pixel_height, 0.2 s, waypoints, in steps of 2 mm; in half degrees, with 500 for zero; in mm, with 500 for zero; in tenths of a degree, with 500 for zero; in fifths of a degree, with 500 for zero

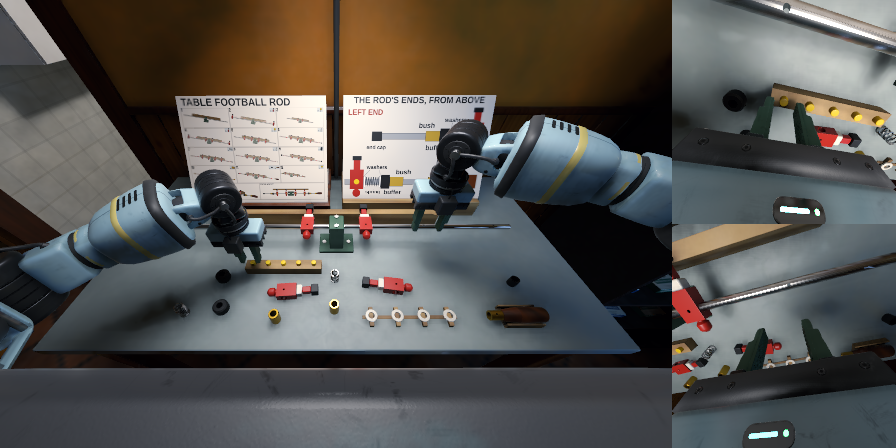R 223 398 376, 0 100 1, 100 0 0, 48. L -219 472 333, 1 100 1, 100 -1 0, 28. Base. Head 0 46. Camera 1429, 0 72 69, 100 0 0

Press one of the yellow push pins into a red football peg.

R426225516501500500500 L249255482499501501500 B499500500
